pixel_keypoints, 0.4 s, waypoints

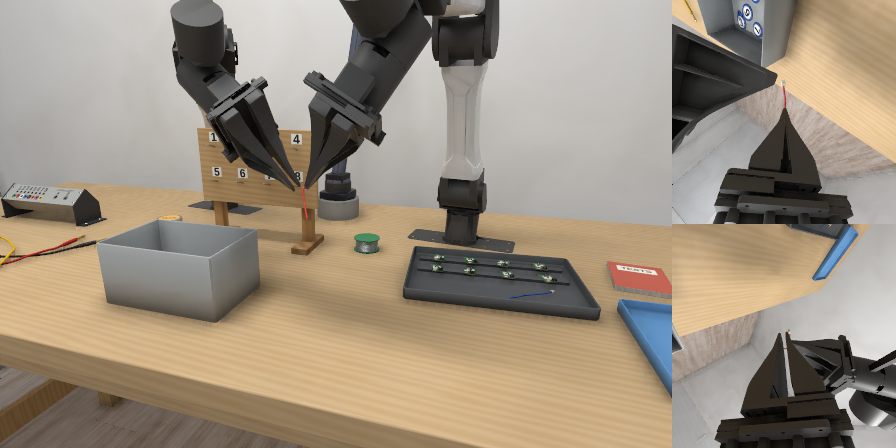R -57 -54 529, 64 69 -34, 76 -62 18, 6. L -29 -51 487, -56 82 7, 82 57 -9, 0. Camera 1117, -1 -96 -29

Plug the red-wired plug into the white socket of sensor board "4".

hold
